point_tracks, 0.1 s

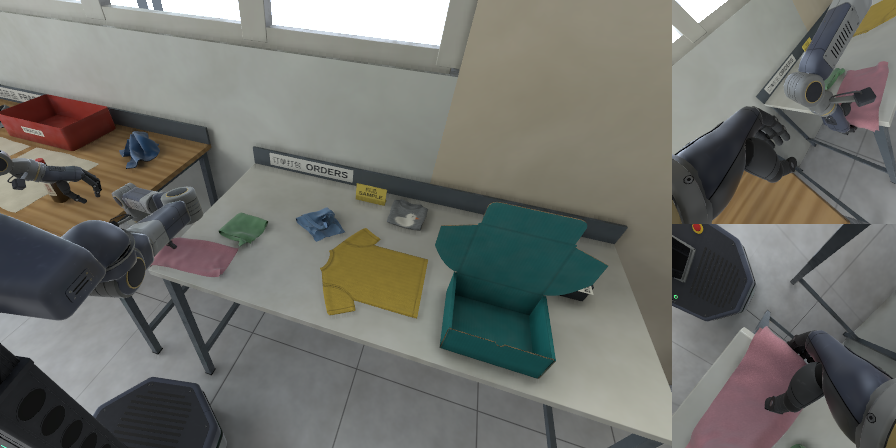R -603 99 1242, 74 62 25, -61 47 64, 75, tips 15 1 125, 21 91 126, 4 92 126, -12 92 122, -28 94 107. L -814 -91 1136, 17 65 74, -80 53 -27, 28, tips 15 -25 124, 21 -68 125, 4 -68 125, -12 -69 122, -27 -70 110. Base. Camera 923, 4 -75 -66
0: (138.5, 229.9, 1.212)
1: (171.9, 244.8, 1.211)
2: (164.1, 255.8, 1.272)
3: (0.015, 0.001, 0.125)
4: (0.021, 0.091, 0.126)
5: (0.004, 0.092, 0.126)
6: (-0.012, 0.092, 0.122)
7: (-0.028, 0.094, 0.107)
10: (60.9, 167.6, 1.047)
11: (81.4, 199.1, 1.129)
12: (95.9, 191.8, 1.142)
13: (0.015, -0.025, 0.124)
14: (0.021, -0.068, 0.125)
15: (0.004, -0.068, 0.125)
16: (-0.012, -0.069, 0.122)
17: (-0.027, -0.070, 0.110)
base: (0.000, 0.000, 0.000)

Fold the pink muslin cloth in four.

0: (136.9, 227.8, 1.206)
1: (170.4, 242.9, 1.206)
2: (162.7, 253.9, 1.267)
6: (-0.012, 0.093, 0.122)
7: (-0.027, 0.094, 0.107)
10: (61.0, 167.6, 1.047)
11: (81.4, 199.1, 1.129)
12: (95.9, 191.8, 1.143)
14: (0.021, -0.069, 0.125)
17: (-0.028, -0.070, 0.109)
